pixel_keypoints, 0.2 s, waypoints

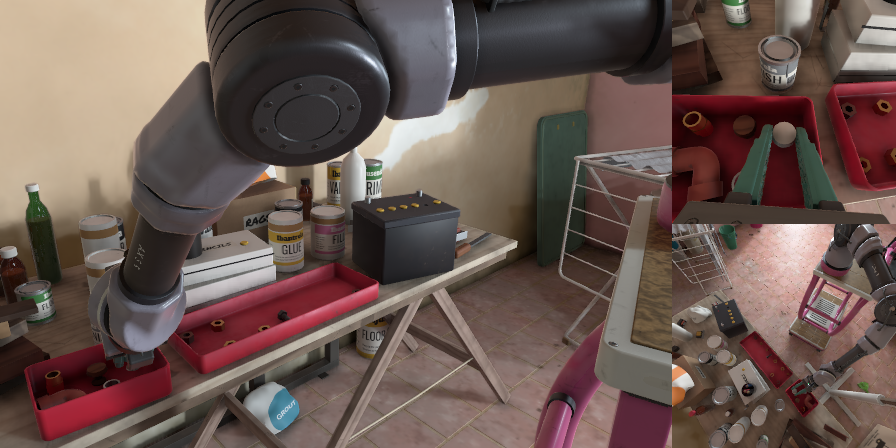R -318 207 792, -36 46 81, 86 -17 48, 27. Camera 502, 0 -94 -34

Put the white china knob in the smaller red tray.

R301676505285713507309701501
